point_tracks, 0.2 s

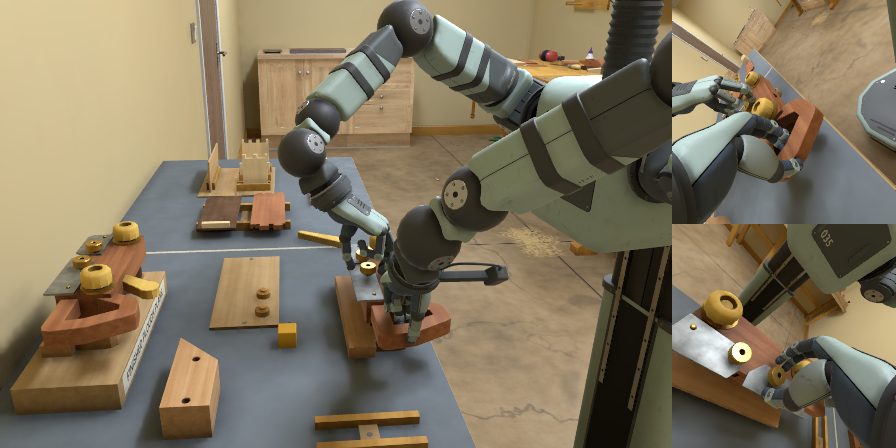R 47 63 896, -1 93 36, 99 6 -14, 35, tips 13 16 104, 20 63 105, 5 63 105, -8 34 55. L 98 142 779, 0 93 37, 15 36 -92, 18, tips 12 -23 104, 19 -56 105, 5 -53 105, -8 -36 47. Base. Camera 1357, 0 -93 -37
0: (367.5, 189.8, 0.852)
1: (348.0, 262.2, 0.900)
2: (383.1, 264.7, 0.892)
3: (0.013, 0.016, 0.104)
4: (0.020, 0.063, 0.105)
5: (0.005, 0.063, 0.105)
6: (-0.008, 0.034, 0.055)
10: (412.4, 247.0, 0.735)
11: (411.8, 335.9, 0.762)
12: (404.2, 320.9, 0.797)
13: (0.012, -0.023, 0.104)
14: (0.019, -0.056, 0.105)
15: (0.005, -0.053, 0.105)
16: (-0.008, -0.036, 0.047)
base: (0.000, 0.000, 0.000)

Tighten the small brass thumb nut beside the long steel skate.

0: (367.9, 190.0, 0.852)
1: (350.9, 265.4, 0.890)
2: (381.3, 261.8, 0.902)
3: (0.013, 0.019, 0.104)
4: (0.020, 0.060, 0.105)
5: (0.005, 0.059, 0.105)
6: (-0.008, 0.034, 0.056)
10: (412.7, 247.2, 0.735)
11: (410.5, 333.1, 0.768)
12: (405.9, 324.0, 0.790)
13: (0.013, -0.039, 0.099)
14: (0.019, -0.049, 0.103)
15: (0.005, -0.046, 0.102)
